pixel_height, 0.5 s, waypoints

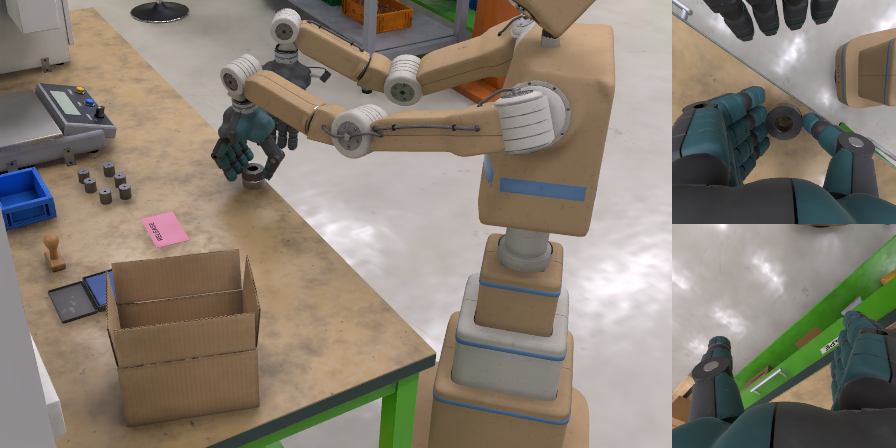R -106 1024 2021, 0 100 0, -25 0 -97, 156, tips 0 -96 181, 43 93 184, 14 93 184, -14 93 184, -43 93 184. L -181 1039 1815, 5 98 17, 91 3 -41, 51, tips 0 40 180, 43 -36 183, 14 -36 183, -14 -36 183, -43 -36 183. Camera 1089, 1 55 83, 100 -2 0

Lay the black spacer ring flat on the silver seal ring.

R286122066500500500500 L252166049500500499526t500514500i500488500m500488500r500486500l500488500
